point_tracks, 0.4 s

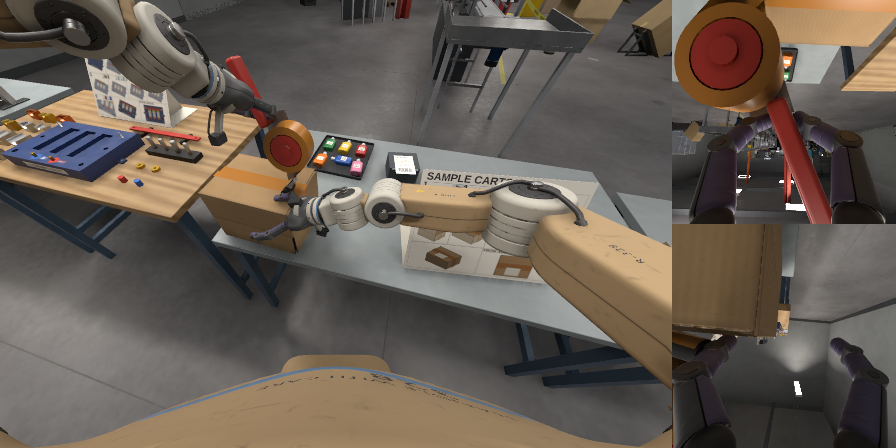R -171 -20 561, -84 4 53, -31 78 -54, 104, tips 0 -61 146, 0 60 147. L -163 -237 488, 22 -15 96, -97 -16 19, 17, tips 0 16 146, 0 -17 144. Base. Head 0 52. Camera 636, 0 -61 -79
0: (303.5, 211.7, 0.497)
1: (277.6, 197.1, 0.595)
2: (254.2, 235.0, 0.527)
3: (0.000, -0.061, 0.146)
4: (0.000, 0.060, 0.147)
10: (221.4, 91.4, 0.373)
11: (252.6, 113.5, 0.492)
12: (267.9, 114.7, 0.485)
13: (0.000, 0.016, 0.146)
14: (0.000, -0.017, 0.144)
base: (0.000, 0.000, 0.000)
head: (-0.001, 0.908)

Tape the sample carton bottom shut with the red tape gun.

0: (304.6, 214.1, 0.506)
1: (277.9, 203.7, 0.602)
2: (257.4, 235.5, 0.538)
3: (0.000, -0.055, 0.147)
4: (0.000, 0.059, 0.147)
10: (202.5, 96.2, 0.390)
11: (245.0, 117.9, 0.506)
12: (253.1, 117.2, 0.500)
13: (0.000, -0.014, 0.128)
14: (0.000, 0.024, 0.121)
head: (-0.004, 0.909)
